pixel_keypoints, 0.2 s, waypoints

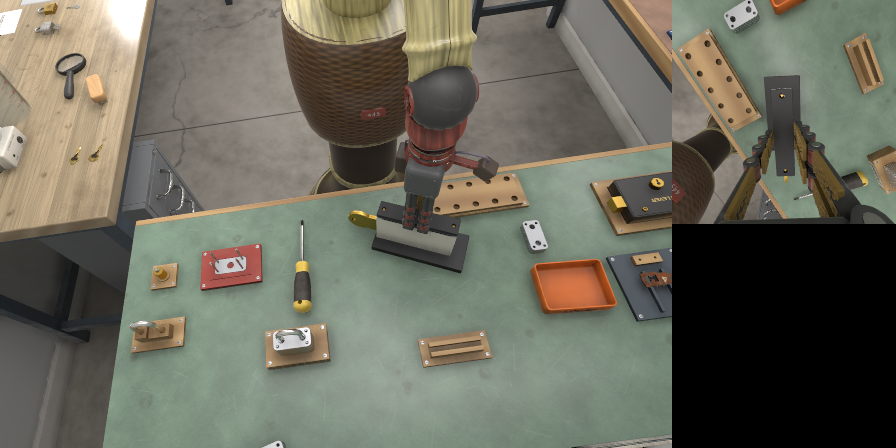R 148 -19 727, 9 49 87, -33 84 -44, 31. Base. Camera 753, -9 -49 -87

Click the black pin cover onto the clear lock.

R588430521584473515578502520 B501499500
